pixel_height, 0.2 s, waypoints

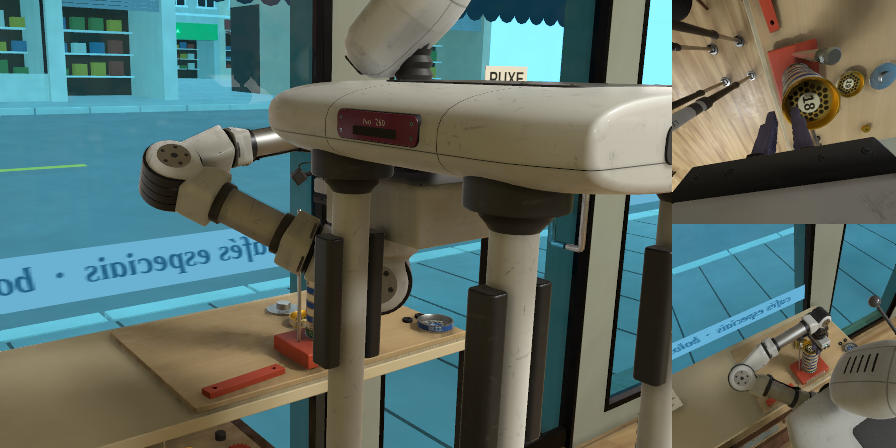R 10 329 1353, 0 100 0, -58 0 81, 20. Base. Camera 583, 0 21 98, 100 -1 0

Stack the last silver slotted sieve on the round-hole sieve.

R338231273500500500500 B500500500
